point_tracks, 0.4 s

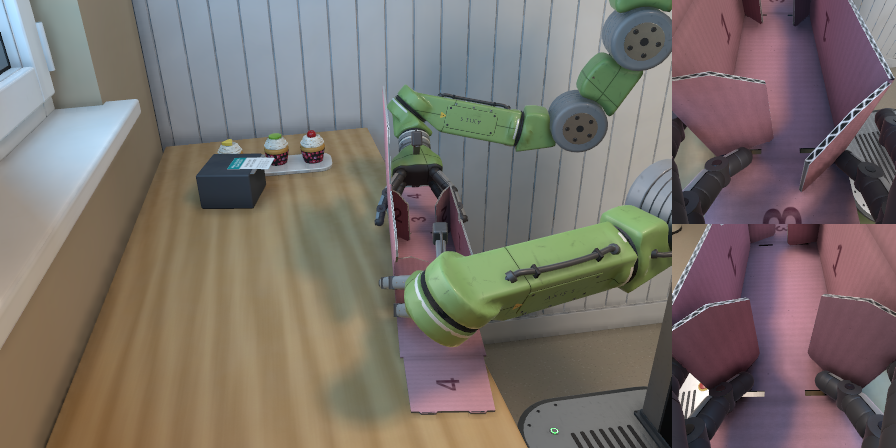R 149 -4 1060, 1 88 -48, -100 5 6, 126, tips 19 -69 149, 18 73 147, -18 32 148, -18 -33 149. L 143 102 858, 11 11 99, 99 -1 -10, 126, tips 19 74 147, 18 -74 147, -18 -33 147, -18 50 147. Base. Camera 1326, -6 -88 -46
0: (415.1, 163.7, 1.118)
1: (462.6, 218.7, 1.056)
2: (378.6, 222.7, 1.064)
3: (0.019, -0.069, 0.149)
4: (0.018, 0.073, 0.147)
5: (-0.018, 0.032, 0.148)
6: (-0.018, -0.033, 0.149)
10: (442.0, 296.0, 0.740)
11: (488.9, 294.8, 0.851)
12: (384.4, 295.1, 0.866)
13: (0.019, 0.074, 0.147)
14: (0.018, -0.074, 0.147)
15: (-0.018, -0.033, 0.147)
16: (-0.018, 0.050, 0.147)
base: (0.000, 0.000, 0.000)

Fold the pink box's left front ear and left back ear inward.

0: (417.9, 156.5, 1.135)
1: (459.6, 206.3, 1.061)
2: (386.1, 209.2, 1.070)
3: (0.019, -0.067, 0.149)
4: (0.018, 0.067, 0.150)
5: (-0.019, 0.035, 0.149)
6: (-0.018, -0.038, 0.150)
10: (443.3, 296.0, 0.751)
11: (486.7, 293.8, 0.864)
12: (383.9, 296.3, 0.875)
14: (0.018, -0.074, 0.146)
15: (-0.018, -0.034, 0.148)
16: (-0.018, 0.033, 0.149)
